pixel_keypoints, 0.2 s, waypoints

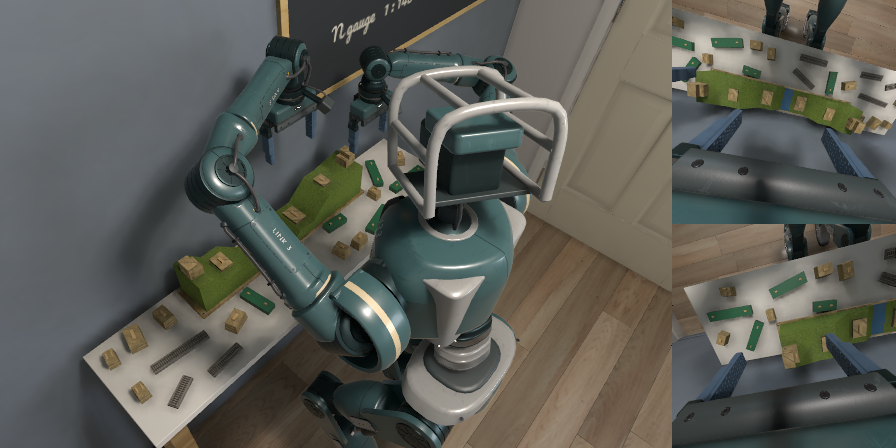R 84 -224 1263, -2 66 75, -66 55 -51, 110. L -97 -170 1049, -3 66 75, -66 55 -51, 110. Base. Camera 1034, 3 -66 -75

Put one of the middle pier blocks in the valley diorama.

R535310500546352500515387499 L452310500432403500475361500 B511492495
